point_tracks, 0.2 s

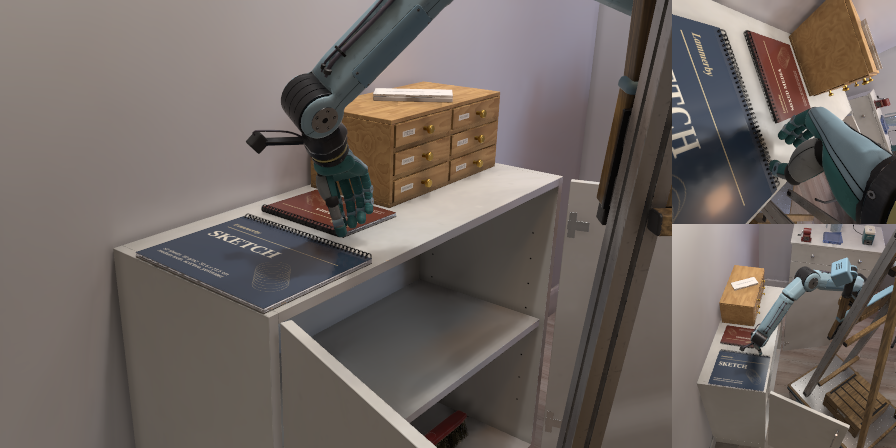R 11 1 1224, 21 95 22, 15 -25 96, 35, tips 15 22 124, 21 71 125, 4 72 125, -12 73 122, -28 75 109. Camera 1270, 0 -94 -35
0: (326.6, 152.6, 1.198)
1: (339.5, 227.7, 1.198)
2: (344.2, 219.2, 1.250)
3: (0.015, 0.022, 0.124)
4: (0.021, 0.071, 0.125)
5: (0.004, 0.072, 0.125)
6: (-0.012, 0.073, 0.122)
7: (-0.028, 0.075, 0.109)

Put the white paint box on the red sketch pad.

0: (327.7, 154.0, 1.190)
1: (340.8, 229.6, 1.190)
2: (345.6, 221.1, 1.242)
4: (0.021, 0.072, 0.125)
5: (0.004, 0.071, 0.125)
7: (-0.027, 0.075, 0.109)
